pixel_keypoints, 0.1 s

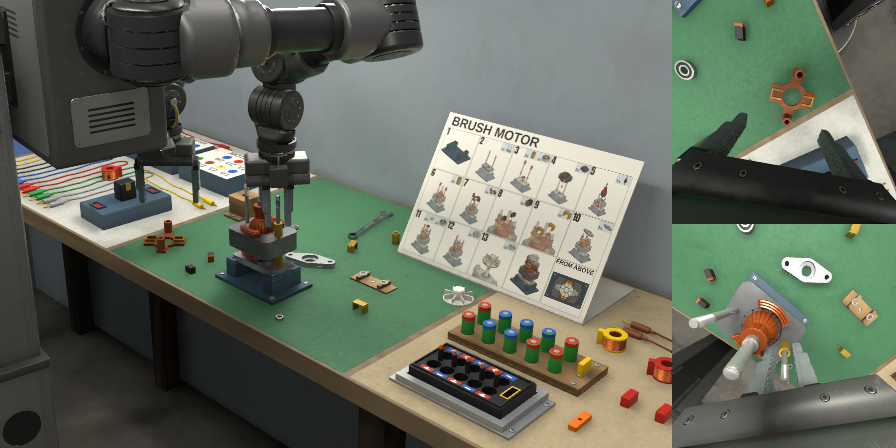R -105 -9 1669, -1 91 41, 99 -5 14, 25. L -341 -57 1899, -1 92 39, -100 -1 0, 98. Base. Camera 1678, 1 -92 -40

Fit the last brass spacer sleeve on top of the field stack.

R440368491429464492454462492 B500500500
